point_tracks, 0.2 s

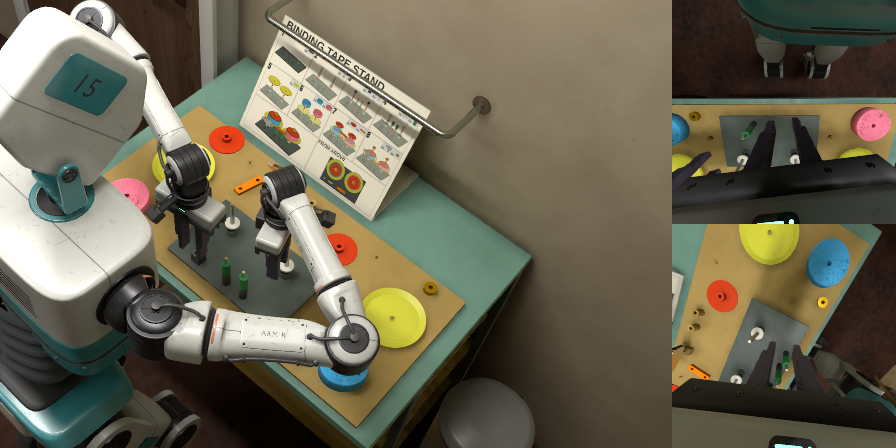R -117 81 1654, -11 57 82, -37 74 -56, 32. L -284 44 1657, -11 57 82, -85 -48 22, 31. Base. Camera 1574, 11 -57 -82
0: (279.3, 229.9, 1.557)
1: (281.4, 254.1, 1.669)
2: (270.9, 274.1, 1.640)
10: (190.0, 210.2, 1.560)
11: (181.6, 239.1, 1.663)
12: (202.6, 251.7, 1.652)
base: (0.000, 0.000, 0.000)

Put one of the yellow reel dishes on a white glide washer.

0: (279.2, 230.2, 1.556)
1: (281.5, 254.2, 1.669)
2: (270.9, 274.2, 1.640)
10: (189.9, 210.2, 1.559)
11: (181.5, 239.1, 1.663)
12: (202.4, 251.7, 1.652)
base: (-0.044, -0.002, 0.096)
